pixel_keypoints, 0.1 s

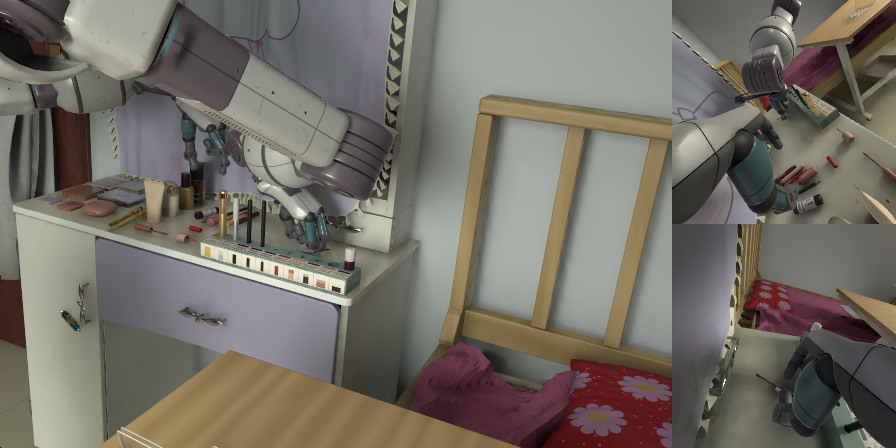R -61 50 1461, 10 87 49, 68 30 -67, 9, tips 24 37 133, 26 79 136, 9 54 93. L -297 -134 1576, 3 94 34, -84 -16 51, 44, tips 19 -14 150, 21 -102 151, 8 -54 93. Base. Camera 551, 8 -94 -33

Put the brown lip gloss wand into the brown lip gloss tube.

R464461500465531502476539499t500500500i500500500m500500500 L367335500361410501383415499t500500500i500500499m501501500 B500500500
